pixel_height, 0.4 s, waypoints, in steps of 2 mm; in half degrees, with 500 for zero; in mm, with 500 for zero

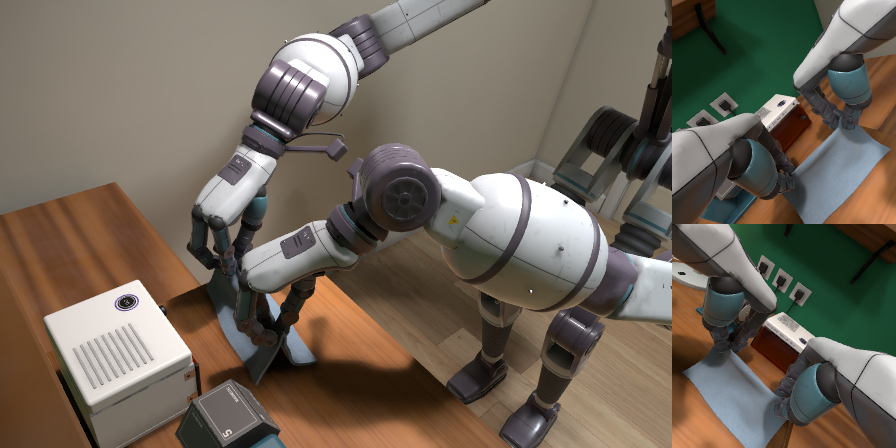R -107 533 581, -6 100 -6, -66 -8 -75, 1, tips 21 43 154, 30 64 155, 5 64 154. L -33 531 466, -7 100 -3, 95 8 32, 0, tips 21 -44 155, 31 -65 156, 6 -64 154. Camera 1377, 6 61 79, 100 -9 0

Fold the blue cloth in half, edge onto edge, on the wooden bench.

R209247440495500507499t501513496i500492497m501498499 L253311441495500507500t501485496i499510496m500503499
